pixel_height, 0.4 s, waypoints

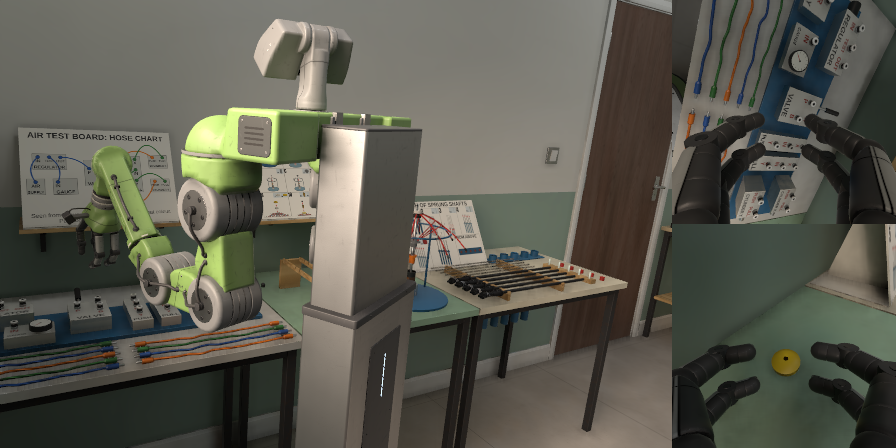R 102 596 1964, 31 47 83, 94 0 -35, 49, tips 18 -33 131, 18 33 131, -18 32 131, -18 -32 131. L -558 394 1216, -28 93 24, -71 -37 60, 40, tips 18 28 147, 18 -28 146, -18 -28 147, -18 28 146. Base. Camera 639, 2 22 98, 100 -7 0

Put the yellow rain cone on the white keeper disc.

R353266018500500500501i500500500m500499500r500500500 L094255246500500500500t500500500i500500500m500500500r500500500 B500500500
